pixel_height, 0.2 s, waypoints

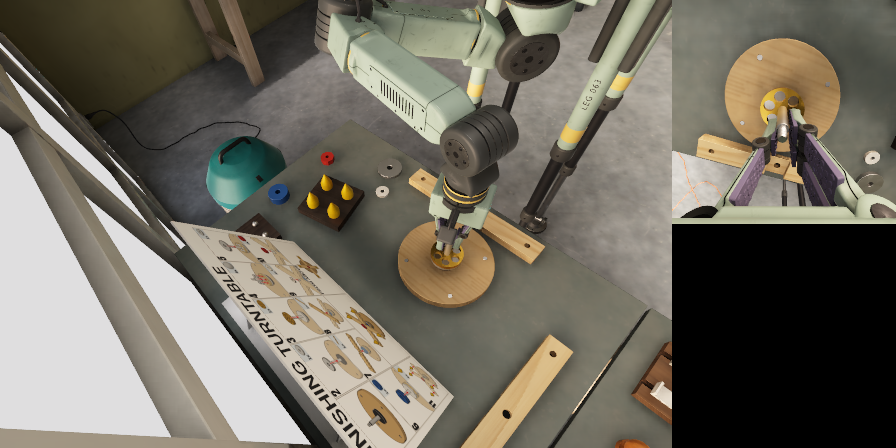R 128 588 325, -1 100 1, -89 -1 46, 12. Base. Camera 661, -12 84 53, 99 14 0

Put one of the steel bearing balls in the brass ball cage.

R449239065500500500495 B500500500
